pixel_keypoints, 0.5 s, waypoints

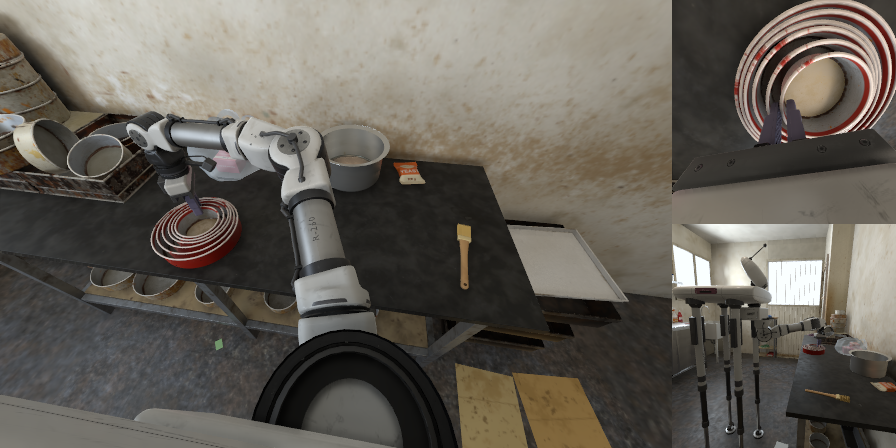R -388 -42 666, 2 70 72, 37 66 -65, 9. Base. Head 8 50. Camera 1327, 0 -64 -77

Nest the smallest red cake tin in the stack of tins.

R337411474359462482359474473 B500500500
